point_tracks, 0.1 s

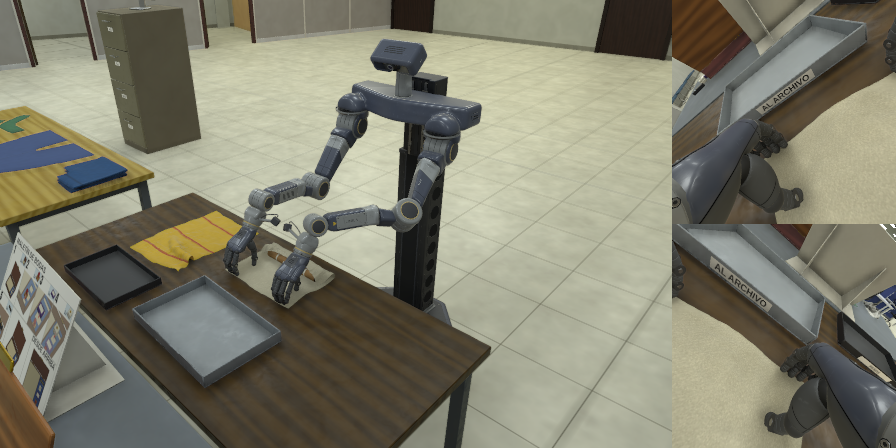R -311 147 1774, 4 89 45, -69 35 -64, 61, tips 15 9 124, 21 85 126, 4 84 125, -13 85 122, -27 87 109. L -154 217 1643, -1 87 50, 69 -36 63, 60, tips 15 -9 124, 21 -84 125, 4 -85 125, -13 -84 122, -27 -87 109. Base. Camera 990, -1 -88 -48
0: (239.5, 235.2, 1.720)
1: (253.1, 261.4, 1.800)
2: (234.3, 271.0, 1.749)
3: (0.015, 0.009, 0.124)
4: (0.021, 0.085, 0.126)
5: (0.004, 0.084, 0.125)
6: (-0.013, 0.085, 0.122)
7: (-0.027, 0.087, 0.109)
10: (284.8, 260.2, 1.583)
11: (295.6, 286.2, 1.668)
12: (276.7, 297.4, 1.617)
13: (0.015, -0.009, 0.124)
14: (0.021, -0.084, 0.125)
15: (0.004, -0.085, 0.125)
16: (-0.013, -0.084, 0.122)
17: (-0.027, -0.087, 0.109)
base: (0.000, 0.000, 0.000)

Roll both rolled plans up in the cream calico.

0: (239.7, 236.1, 1.721)
1: (253.3, 262.2, 1.801)
2: (234.5, 271.9, 1.750)
3: (0.015, 0.009, 0.125)
5: (0.004, 0.085, 0.125)
7: (-0.027, 0.086, 0.109)
10: (285.2, 261.1, 1.585)
11: (295.9, 287.1, 1.671)
12: (277.0, 298.3, 1.620)
14: (0.021, -0.085, 0.125)
16: (-0.012, -0.084, 0.122)
17: (-0.028, -0.087, 0.109)
